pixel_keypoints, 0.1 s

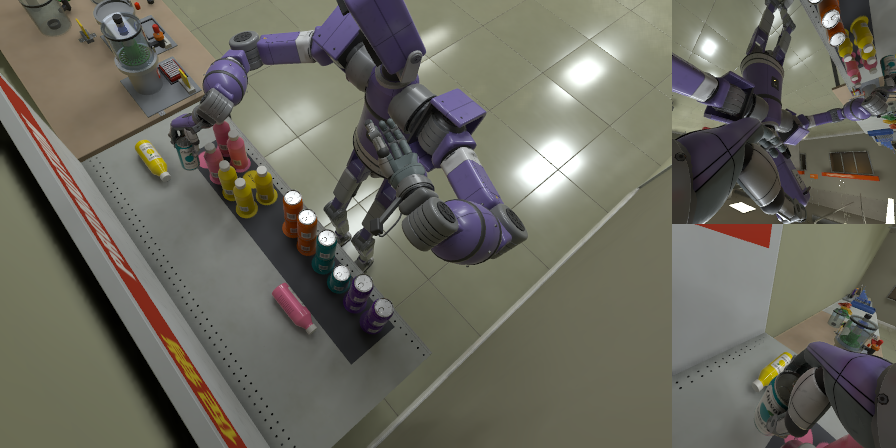R -455 -229 1225, -21 65 73, -85 -49 18, 50, tips 15 13 124, 21 78 126, 3 79 126, -13 71 122. L 73 -179 762, -48 -88 -1, -26 15 -95, 77, tips 15 -1 125, 21 -92 125, 4 -93 126, -12 -93 122. Base. Camera 1214, 7 -42 -90

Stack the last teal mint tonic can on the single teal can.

R353348476364405477347395472t501529494i499482496m501489497r501499500 L568440500t500500500i500500500m500500500r500500500 B500500500
